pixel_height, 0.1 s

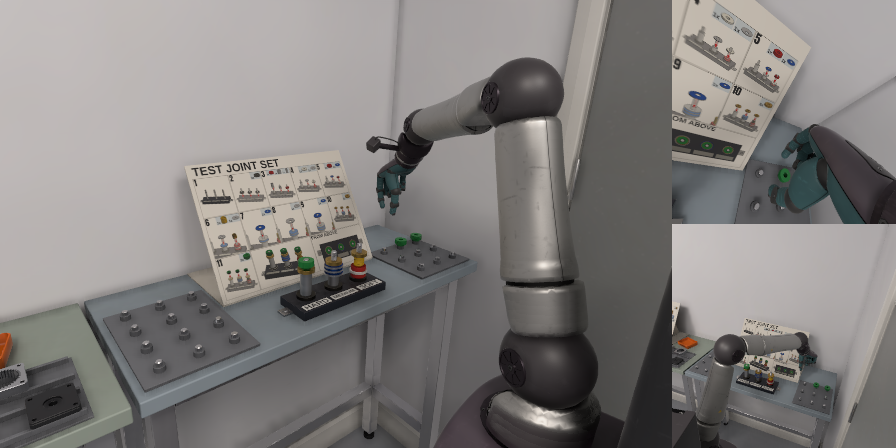R 137 298 1035, 1 100 0, -33 0 94, 26, tips 15 18 124, 15 76 125, 7 44 74, -10 40 66, -21 39 59. Base. Camera 428, 1 32 95, 100 -3 0

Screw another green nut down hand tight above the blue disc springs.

R395206118500477501501t500500500i499501500m500500499r500500499l500500500 B500500500
